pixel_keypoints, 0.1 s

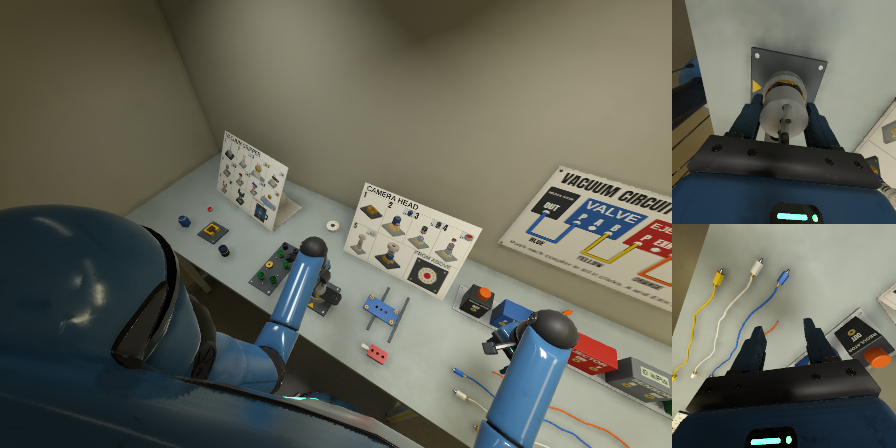R 427 350 688, 0 64 77, -32 -73 60, 54. L -63 214 907, 0 63 77, 53 -66 54, 57. Base. Camera 916, 0 -64 -77

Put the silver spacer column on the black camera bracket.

R685677500 L479564500488575504474605496 B500500500
